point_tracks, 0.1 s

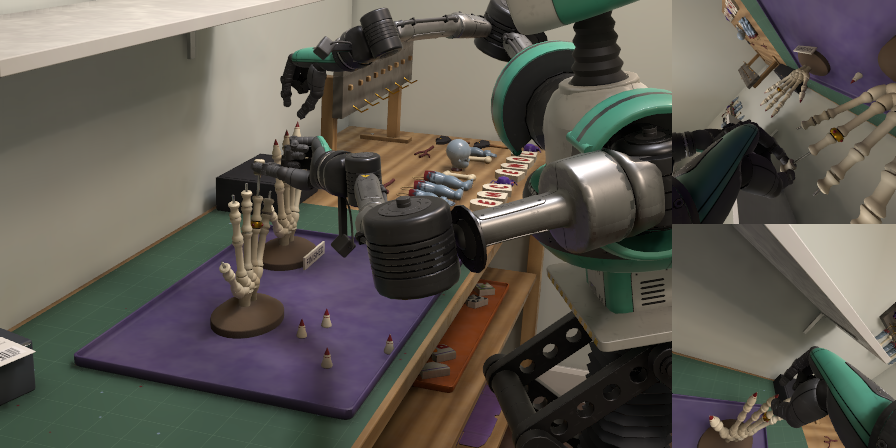R -70 -202 1719, -31 79 53, -67 -58 47, 11, tips 15 29 124, 15 65 125, 6 44 74, -10 40 66, -21 39 60. L -113 -88 1556, -94 -14 30, -32 13 -94, 0, tips 15 -36 124, 16 -58 125, 7 -45 63, -11 -43 56, -22 -42 51. Base. Camera 644, 3 -95 -31
0: (315.4, 42.4, 1.655)
1: (300.1, 109.3, 1.712)
2: (288.4, 99.8, 1.726)
3: (0.015, 0.029, 0.124)
4: (0.015, 0.065, 0.125)
5: (0.006, 0.044, 0.074)
6: (-0.010, 0.040, 0.066)
7: (-0.021, 0.039, 0.060)
10: (335.3, 176.1, 1.520)
11: (259.3, 166.5, 1.546)
12: (264.5, 165.5, 1.565)
13: (0.015, -0.036, 0.124)
14: (0.016, -0.058, 0.125)
15: (0.007, -0.045, 0.063)
16: (-0.011, -0.043, 0.056)
17: (-0.022, -0.042, 0.051)
base: (0.000, 0.000, 0.000)

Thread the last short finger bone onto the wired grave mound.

0: (315.4, 42.5, 1.655)
1: (300.0, 109.2, 1.712)
2: (288.4, 99.8, 1.726)
3: (0.015, 0.028, 0.124)
6: (-0.010, 0.040, 0.065)
10: (335.0, 179.0, 1.520)
11: (259.1, 169.4, 1.547)
12: (264.2, 168.4, 1.566)
13: (0.017, -0.045, 0.121)
14: (0.017, -0.051, 0.123)
16: (-0.010, -0.043, 0.056)
17: (-0.021, -0.041, 0.051)
